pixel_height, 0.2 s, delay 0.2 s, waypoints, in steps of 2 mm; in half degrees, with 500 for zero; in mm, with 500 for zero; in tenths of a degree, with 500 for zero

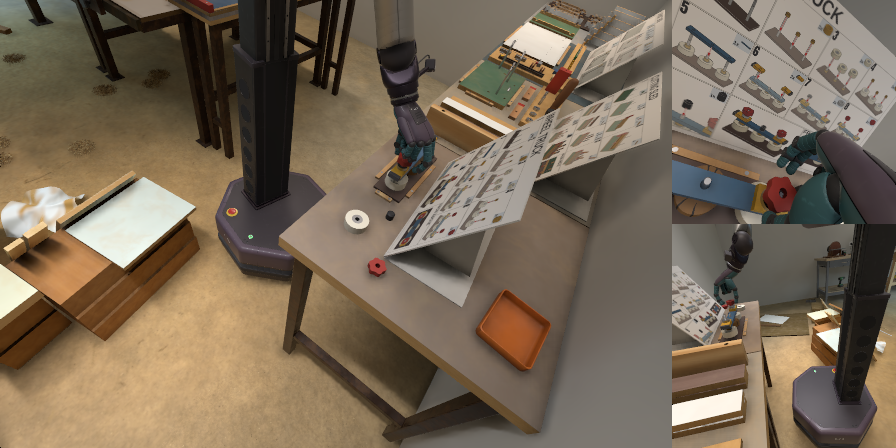R 260 488 604, 2 100 2, 64 0 -77, 50, tips 15 14 124, 24 80 125, 7 79 126, -10 41 66, -22 39 60. Base. Camera 1412, 13 78 61, 99 -17 0

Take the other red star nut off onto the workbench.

R405157462500623503501t500500500i500501500m500500500r500500500l500500500 B499500500
